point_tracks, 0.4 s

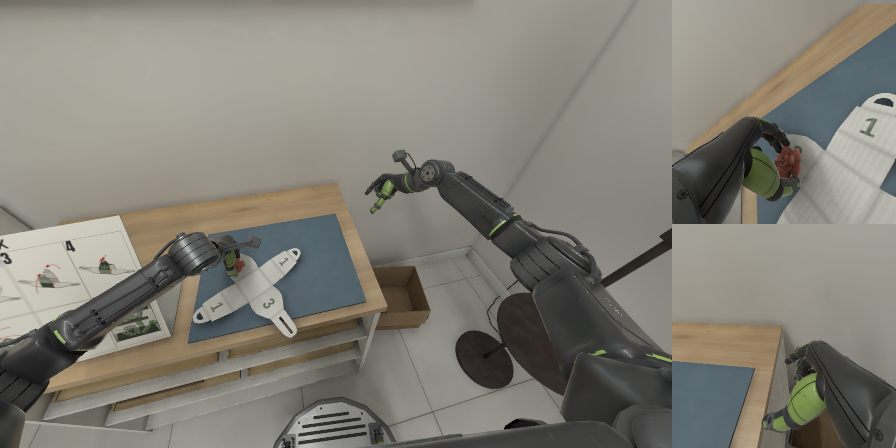R 111 -76 737, -61 63 48, -6 -65 76, 58, tips 15 -3 124, 15 96 126, 6 44 74, -10 40 66, -21 39 60. L -281 112 639, -1 68 73, 32 70 -64, 44, tips 15 -16 124, 24 -76 125, 6 -74 125, -10 -41 61, -22 -41 55. Base. Camera 586, 0 -70 -72
0: (397.6, 171.6, 0.679)
1: (372.1, 206.5, 0.707)
2: (367.7, 192.6, 0.767)
3: (0.015, -0.003, 0.124)
4: (0.015, 0.096, 0.126)
5: (0.006, 0.044, 0.074)
6: (-0.010, 0.040, 0.066)
7: (-0.021, 0.039, 0.060)
10: (217.9, 235.6, 0.551)
11: (234.0, 273.0, 0.618)
12: (233.1, 254.4, 0.659)
13: (0.015, -0.016, 0.124)
14: (0.024, -0.076, 0.125)
15: (0.006, -0.074, 0.125)
16: (-0.010, -0.041, 0.061)
17: (-0.022, -0.041, 0.055)
base: (0.000, 0.000, 0.000)

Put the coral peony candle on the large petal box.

0: (397.6, 171.6, 0.679)
1: (372.0, 206.4, 0.707)
2: (367.7, 192.6, 0.766)
4: (0.016, 0.097, 0.126)
5: (0.006, 0.044, 0.075)
7: (-0.021, 0.040, 0.060)
10: (235.9, 252.1, 0.539)
11: (249.2, 286.0, 0.612)
12: (249.4, 270.4, 0.644)
13: (0.016, -0.021, 0.124)
14: (0.023, -0.073, 0.125)
15: (0.006, -0.073, 0.125)
17: (-0.021, -0.040, 0.056)
